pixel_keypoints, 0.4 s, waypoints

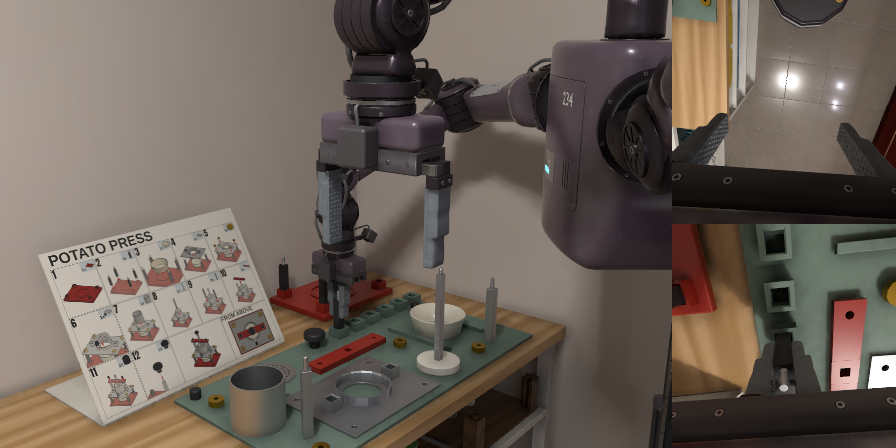R 6 178 1454, 1 97 26, 73 17 -66, 15. L 42 17 675, 1 97 26, 76 16 -63, 110. Base. Camera 615, -1 -97 -26

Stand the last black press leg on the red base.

R502534498499616494505619501 L544337500 B500500500
